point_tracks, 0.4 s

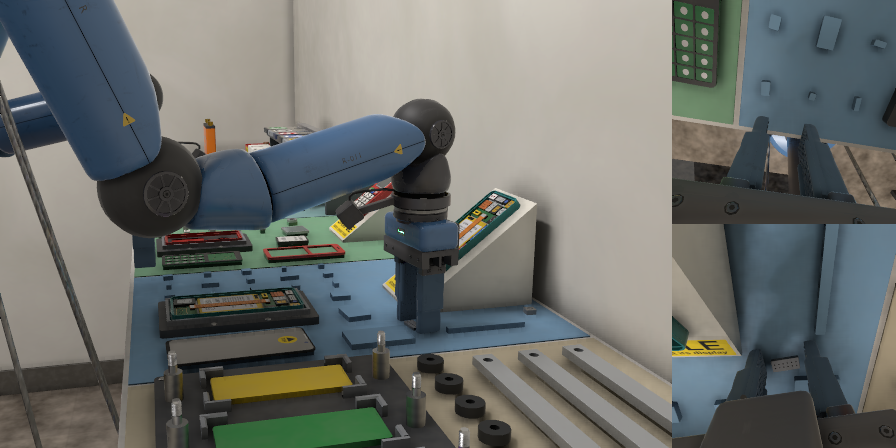R 100 112 899, 0 98 22, 40 20 -89, 38. L -272 44 1053, 1 98 22, 24 21 -95, 30. Base. Camera 314, 0 -98 -22
0: (419.3, 218.4, 0.872)
1: (405.6, 307.7, 0.925)
2: (429.4, 322.4, 0.873)
10: (138.5, 170.7, 1.027)
11: (143.8, 258.7, 1.030)
12: (144.1, 249.9, 1.077)
base: (0.000, 0.000, 0.000)

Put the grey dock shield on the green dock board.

0: (419.2, 218.3, 0.872)
1: (413.2, 312.2, 0.908)
2: (421.4, 317.3, 0.890)
10: (138.4, 170.6, 1.027)
11: (143.6, 258.6, 1.030)
12: (143.9, 249.8, 1.077)
